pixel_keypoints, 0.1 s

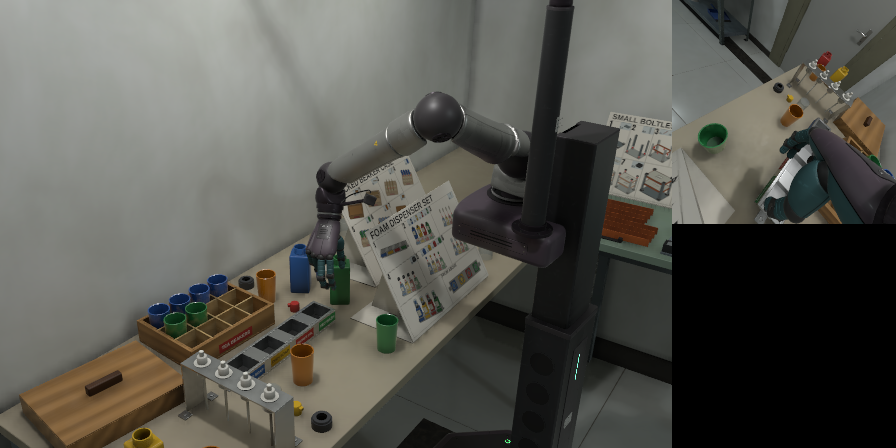R -1 123 1724, 17 81 56, -36 58 -73, 64, tips 15 8 124, 23 86 125, 7 86 125, -10 41 65, -22 39 60. Base. Camera 1026, 0 -90 -43

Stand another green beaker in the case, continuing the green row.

R498518494508559498502595491t500500500i500500500m500500500r500500500l500500500 B500500500
